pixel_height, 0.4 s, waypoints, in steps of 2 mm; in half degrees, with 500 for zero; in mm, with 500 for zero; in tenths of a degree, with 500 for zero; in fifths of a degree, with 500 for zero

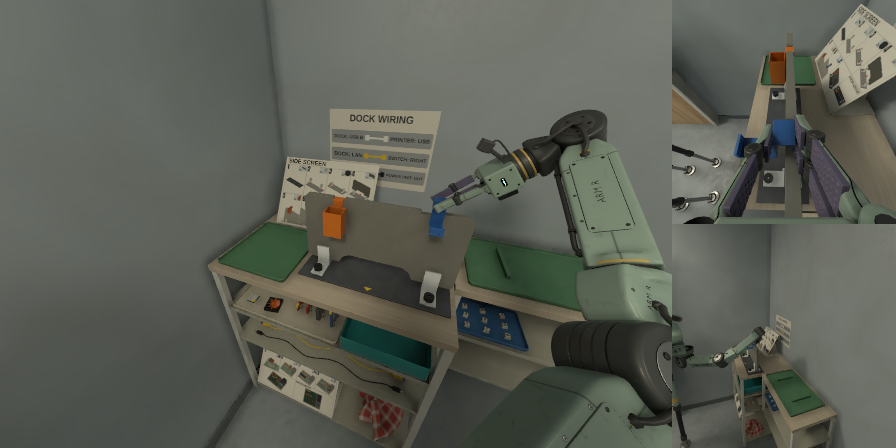R 254 228 486, -72 64 26, 35 1 94, 24. Base. Head 7 30. Camera 1366, 0 51 86, 100 0 0

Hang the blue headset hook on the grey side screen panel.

R441202568500500500486 B500500500
